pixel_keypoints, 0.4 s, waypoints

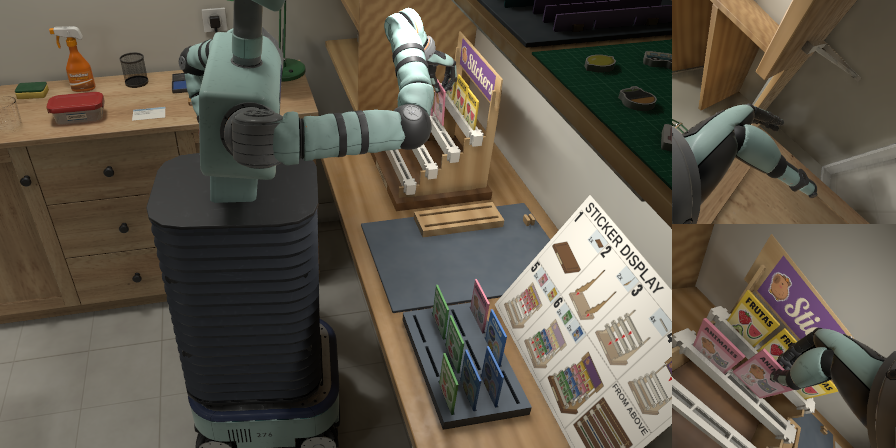R 258 -336 1615, 8 76 64, 97 -21 13, 0, tips 13 33 105, 17 46 105, 4 46 105. L -178 -185 2043, 46 43 78, -64 77 -4, 81, tips 13 10 103, 18 -89 104, 3 -90 105. Base. Camera 1844, -1 -79 -62

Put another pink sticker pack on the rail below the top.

R604228499598298499609295499t499506498i500496499m500497499 L421380500432429500453392500 B500500500
